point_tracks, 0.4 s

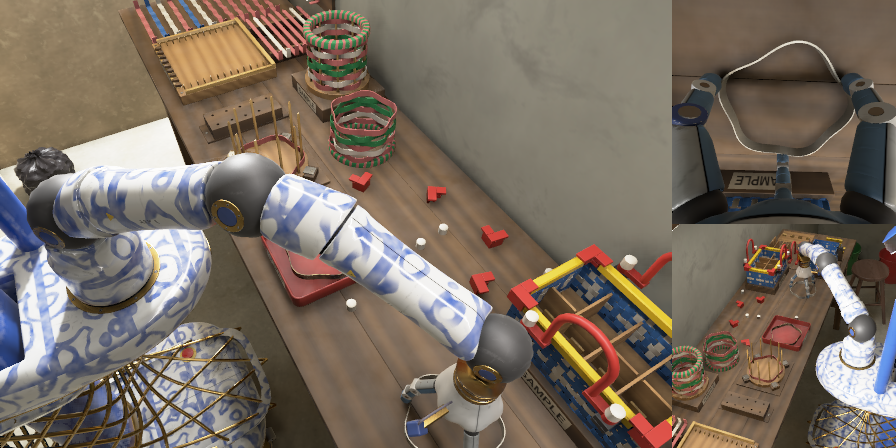R 180 297 708, 1 64 77, -1 -77 64, 138, tips 0 -80 146, 67 36 147, -66 36 148. Base. Camera 757, -1 -63 -77
0: (470.2, 389.9, 0.615)
1: (462.9, 476.8, 0.657)
2: (444.7, 368.2, 0.758)
3: (0.000, -0.080, 0.146)
4: (0.067, 0.036, 0.147)
5: (-0.066, 0.036, 0.148)
base: (0.000, 0.000, 0.000)

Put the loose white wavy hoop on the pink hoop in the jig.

0: (480.2, 368.9, 0.566)
1: (470.6, 458.0, 0.612)
2: (451.9, 354.6, 0.704)
3: (0.000, -0.064, 0.150)
4: (0.037, 0.022, 0.151)
5: (-0.036, 0.022, 0.151)
